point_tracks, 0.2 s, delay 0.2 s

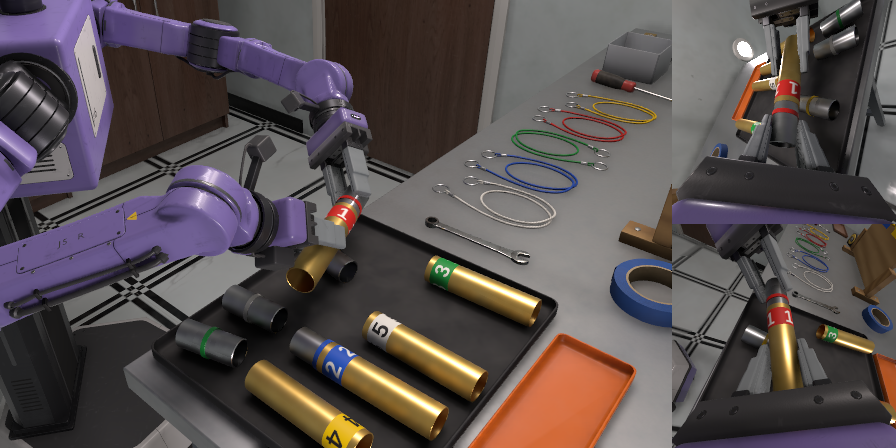R -18 21 797, 57 16 81, 82 -19 -54, 38. L 21 -40 885, 19 86 -48, -59 49 64, 35. Camera 553, 0 -83 -56
0: (258.5, 224.3, 0.700)
1: (302.8, 243.0, 0.813)
2: (339.2, 235.0, 0.782)
10: (333.8, 128.8, 0.943)
11: (338.6, 204.6, 0.903)
12: (361.7, 184.6, 0.867)

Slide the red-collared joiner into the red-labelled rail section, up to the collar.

0: (258.1, 223.8, 0.700)
1: (314.0, 240.0, 0.802)
2: (326.9, 237.2, 0.791)
10: (330.8, 131.9, 0.934)
11: (337.5, 206.8, 0.891)
12: (356.5, 190.3, 0.862)
